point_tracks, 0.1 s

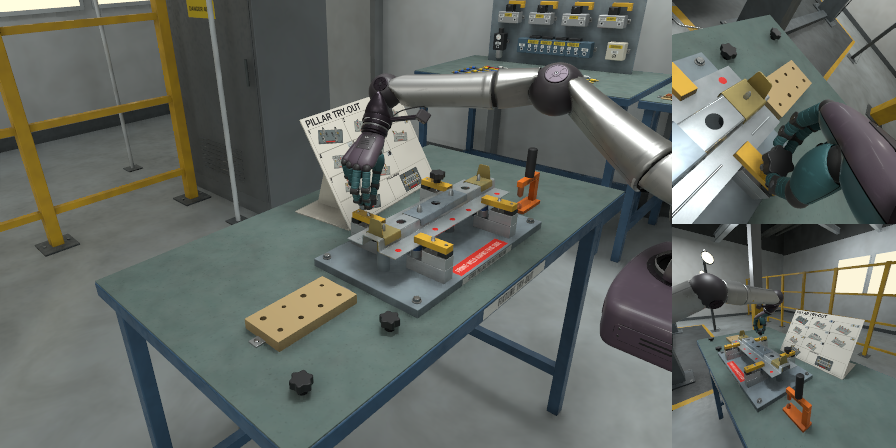R 71 -59 1152, 3 90 44, -50 39 -77, 29, tips 15 24 124, 24 67 125, 6 67 125, -10 42 56, -22 42 51. Base. Camera 591, -4 -89 -45
0: (367.6, 143.3, 1.100)
1: (372.4, 192.1, 1.171)
2: (362.3, 200.0, 1.134)
3: (0.015, 0.024, 0.124)
4: (0.024, 0.067, 0.125)
5: (0.006, 0.067, 0.125)
6: (-0.010, 0.042, 0.056)
7: (-0.022, 0.042, 0.051)
base: (0.000, 0.000, 0.000)

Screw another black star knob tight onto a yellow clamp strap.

0: (368.3, 148.3, 1.105)
1: (371.4, 198.1, 1.170)
2: (364.1, 203.4, 1.143)
3: (0.017, 0.050, 0.115)
4: (0.022, 0.054, 0.122)
5: (0.005, 0.055, 0.121)
6: (-0.010, 0.042, 0.057)
